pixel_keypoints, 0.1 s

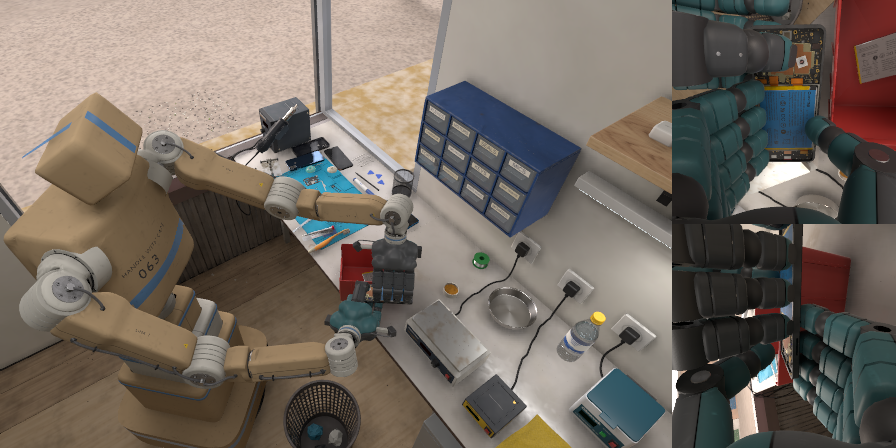R 84 213 1246, 27 -40 88, 1 91 41, 21, tips 0 -24 180, 43 23 183, 14 23 183, -14 23 183, -43 23 183. L 166 188 1240, 3 83 55, 13 -55 82, 41, tips 0 37 181, 43 -30 184, 14 -30 184, -14 -30 184, -43 -30 184. Camera 1213, -1 -67 -74

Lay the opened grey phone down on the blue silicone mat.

R515651479525603479525624483t500499500i500500500m500500500r500500500l500500500 L557546499555585494555601504t500485496i500507498m500507498r500507498l500507498
